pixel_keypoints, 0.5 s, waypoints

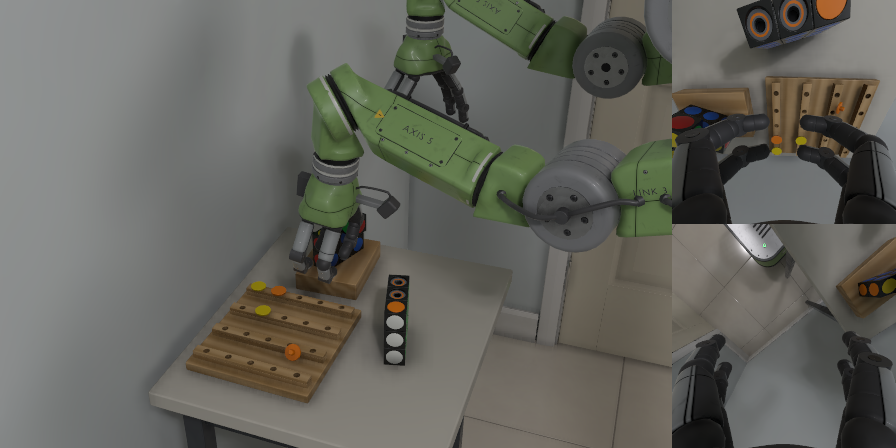R 143 -173 1345, 2 85 52, -87 27 -40, 126, tips 18 -74 147, 18 74 147, -18 74 147, -18 -74 147. L -15 56 1122, -9 81 58, -39 51 -77, 30, tips 18 23 131, 18 -22 131, -18 -23 130, -18 23 130. Base. Camera 1518, -2 -85 -52

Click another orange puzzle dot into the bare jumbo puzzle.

R586242500m500500500 L439455559425570553441542554t500500500i500500500m500500500r500500500 B500500500
